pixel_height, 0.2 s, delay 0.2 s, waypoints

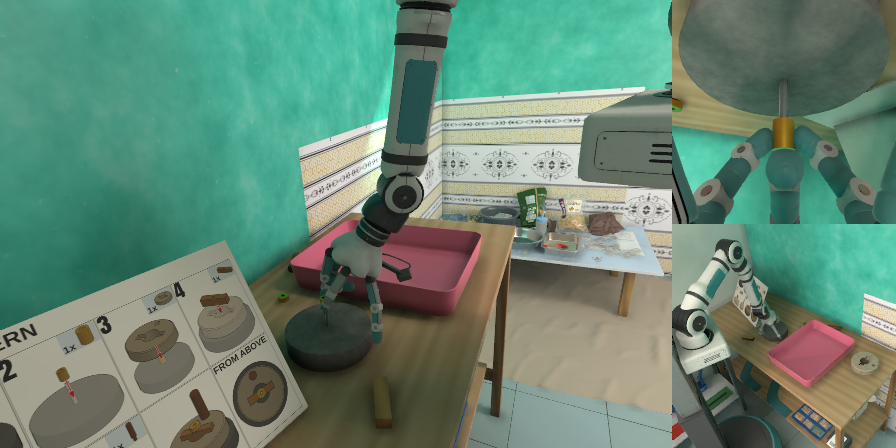R -52 390 645, -57 82 1, -67 -46 -59, 86, tips 0 -119 128, 110 -36 130, 9 10 147, 13 -17 93, -15 -4 149. Base. Camera 489, -3 34 94, 100 10 0

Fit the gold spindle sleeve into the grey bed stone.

R329313067499501500485t500500500i502500499m491493495r500500501l512506494
